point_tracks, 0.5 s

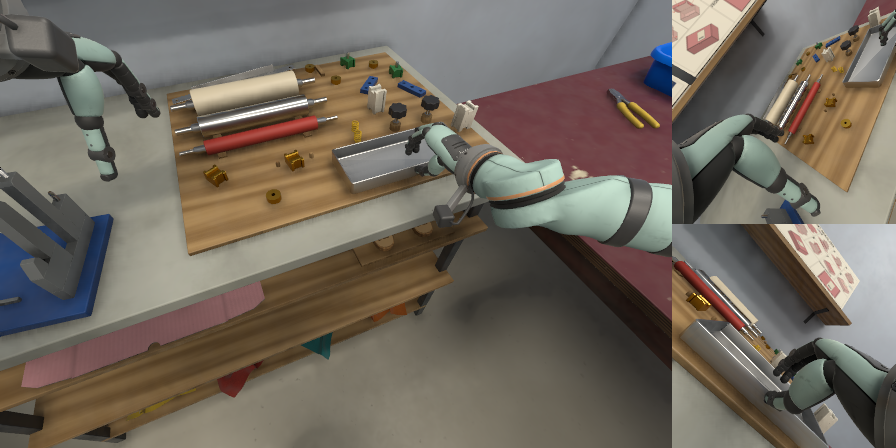R 136 -111 519, -22 7 97, -30 -95 0, 20, tips 13 21 104, 20 54 106, 5 54 105. L -207 -88 309, 0 61 79, 0 79 -61, 81, tips 13 10 103, 18 -89 104, 3 -89 105. Base. Head 0 34. Camera 392, 0 -61 -79
0: (459.1, 131.6, 0.402)
1: (419.1, 168.5, 0.519)
2: (411.8, 145.6, 0.519)
3: (0.013, 0.021, 0.104)
4: (0.020, 0.054, 0.106)
5: (0.005, 0.054, 0.105)
10: (37.3, -9.5, 0.214)
11: (105.7, 169.4, 0.278)
12: (147.2, 107.2, 0.340)
13: (0.013, 0.010, 0.103)
14: (0.018, -0.089, 0.104)
15: (0.003, -0.089, 0.105)
base: (0.000, 0.000, 0.000)
head: (0.000, 0.601)

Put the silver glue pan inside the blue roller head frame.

0: (453.5, 147.7, 0.417)
1: (416.1, 179.3, 0.534)
2: (409.6, 158.7, 0.534)
3: (0.013, 0.024, 0.104)
4: (0.020, 0.055, 0.105)
5: (0.006, 0.055, 0.105)
10: (37.6, -9.4, 0.214)
11: (105.9, 169.4, 0.278)
12: (147.3, 107.1, 0.340)
